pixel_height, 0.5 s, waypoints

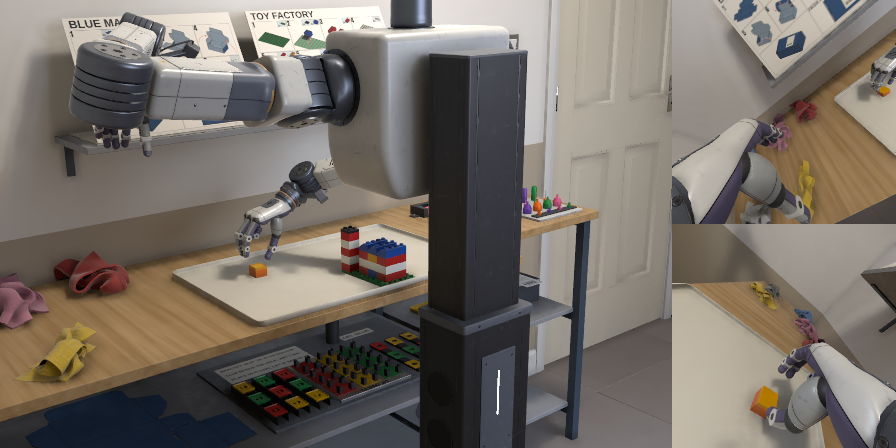R -205 597 1897, -26 95 -18, -77 -32 -56, 50, tips 15 14 124, 24 79 126, 7 80 125, -10 40 66, -21 39 60. L -375 261 1497, 0 100 0, 59 0 -81, 96, tips 15 12 123, 21 -106 124, 4 -106 125, -13 -107 122, -28 -104 102. Base. Camera 658, -1 27 96, 100 3 0

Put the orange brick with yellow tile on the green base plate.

R257263031500500500488t500505500i500493500m500494500r500500500l501500499 L133145397 B500500500
